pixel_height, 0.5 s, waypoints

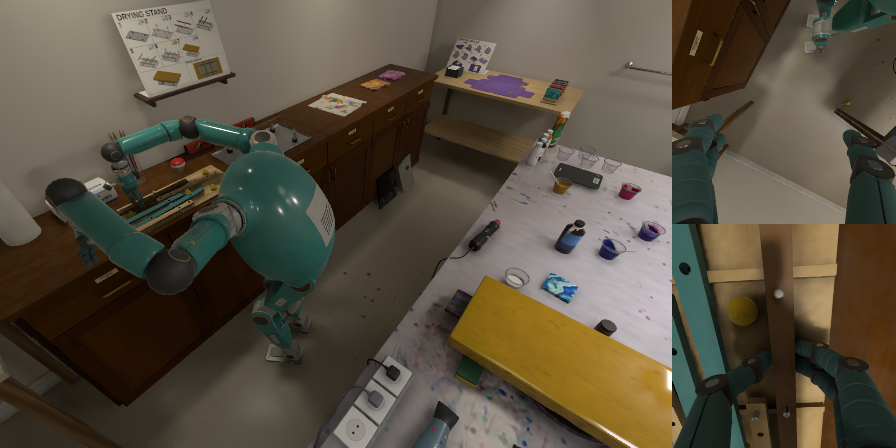R -816 839 1053, 0 100 0, -78 0 63, 21, tips 0 -20 146, 12 19 147, -12 19 147. L -590 664 569, -1 100 0, 99 1 -16, 126, tips 0 75 145, 12 -74 146, -12 -74 147. Base. Camera 1007, 0 67 74, 100 0 0

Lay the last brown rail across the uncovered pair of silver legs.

R138202168500500500482t500524488i500479491m500480492 Li500500500 B500500500
